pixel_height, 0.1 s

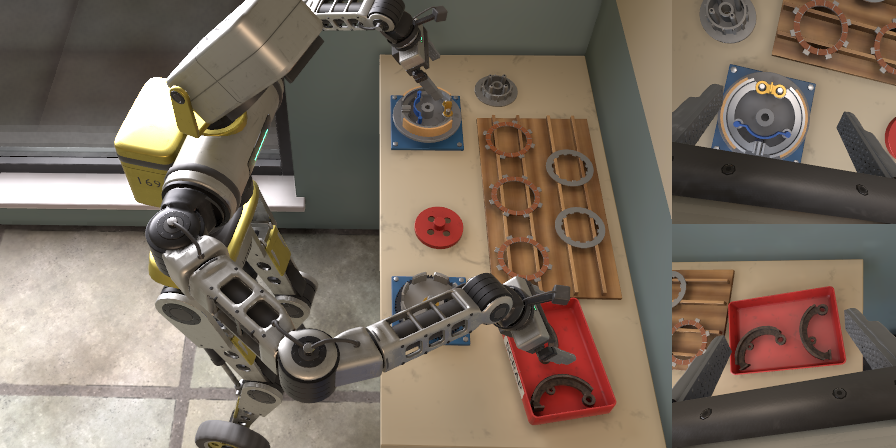R 342 1212 619, 65 74 15, 23 -1 -97, 109. L 192 1257 1260, 54 84 0, -2 1 -100, 110. Base. Camera 1435, -2 82 57, 100 2 0

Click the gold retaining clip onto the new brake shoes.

R553326223 L433073181500500500500 B500500500
